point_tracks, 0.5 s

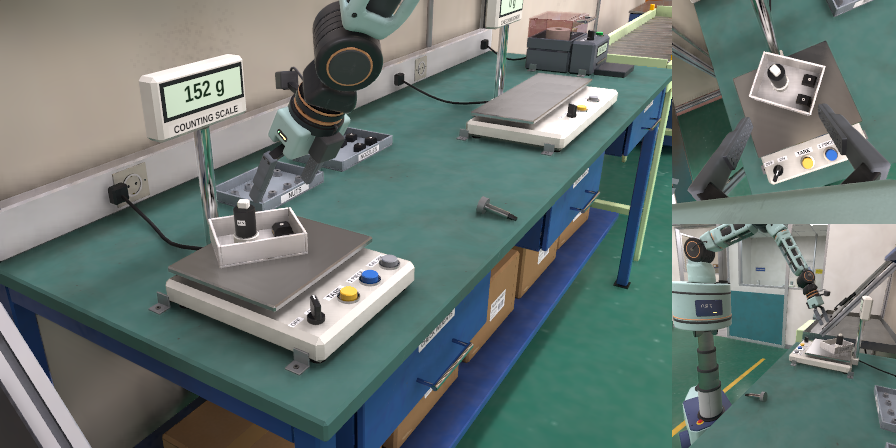R -70 -55 898, -36 61 70, 71 -31 63, 80. Camera 528, -2 -90 -43
0: (312.5, 117.9, 0.813)
1: (253.5, 193.0, 0.866)
2: (310.0, 172.7, 0.930)

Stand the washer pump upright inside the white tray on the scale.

0: (310.9, 118.4, 0.812)
1: (251.9, 193.7, 0.864)
2: (308.5, 173.3, 0.928)
